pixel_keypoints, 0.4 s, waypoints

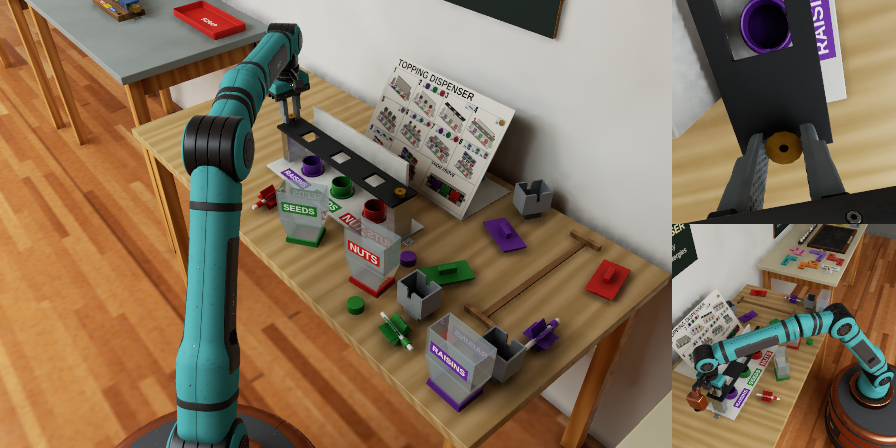R -126 -303 1705, 4 77 64, -79 42 -45, 27. Base. Camera 1000, -4 -77 -64

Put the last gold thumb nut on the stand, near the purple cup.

R451283502457339498452343505 B500500500
